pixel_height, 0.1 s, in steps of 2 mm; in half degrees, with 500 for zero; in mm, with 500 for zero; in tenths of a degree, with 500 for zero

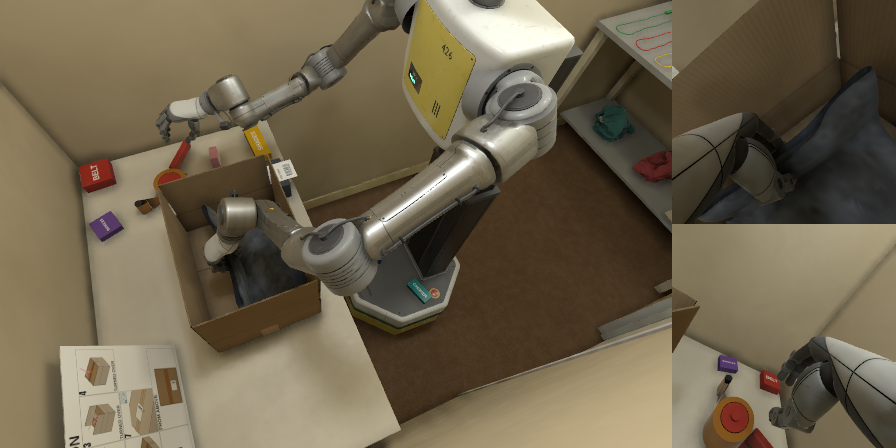R -447 866 775, -42 91 -5, -90 -42 -12, 40, tips 14 22 134, 25 78 135, 6 79 135, -11 80 132. L -268 985 446, 23 97 9, 90 -25 37, 19, tips 16 -34 133, 25 -69 135, 6 -69 135, -11 -70 131. Base. Camera 1886, 2 87 49, 100 -2 0

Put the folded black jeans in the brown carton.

R177137510t500500500i500500500m500500499r500500500 L229261439501500499485t505466484i498520492m499515493r500504499 B500500500
